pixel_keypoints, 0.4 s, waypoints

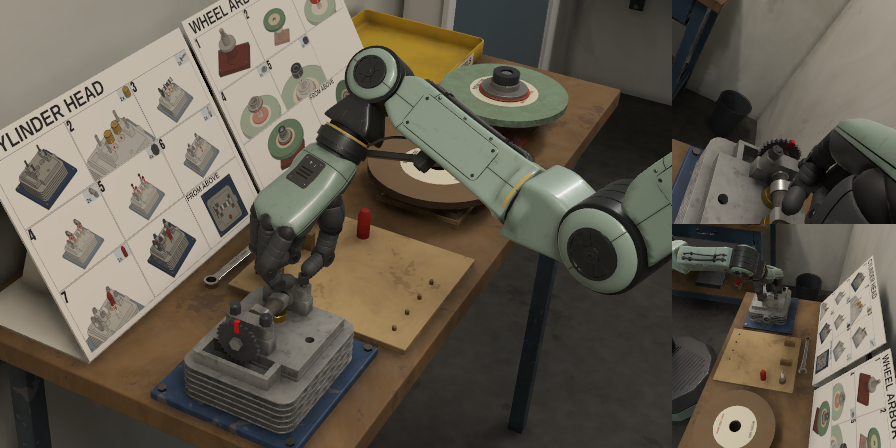R -48 71 1351, -10 86 51, -74 28 -61, 8, tips 18 36 130, 24 74 130, 8 52 87, -13 48 79. Camera 918, 5 -84 -55

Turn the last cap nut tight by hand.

R483456506481580504466588506t505505498i500499500m500501501r500501500
